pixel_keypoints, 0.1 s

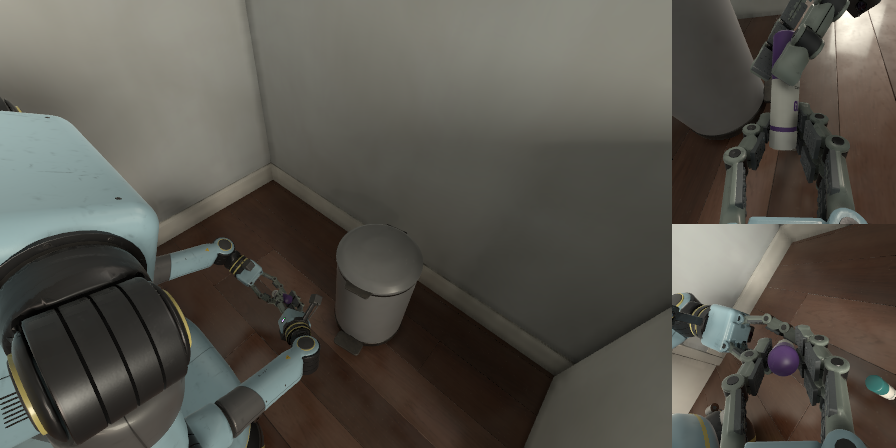R -151 213 921, -35 -40 85, 75 43 51, 24. L -173 227 964, 78 63 4, -56 72 -41, 20. Camera 1079, 2 -68 -73

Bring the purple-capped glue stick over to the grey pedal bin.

R458646499443603502453608497 L413572500440614502447602498
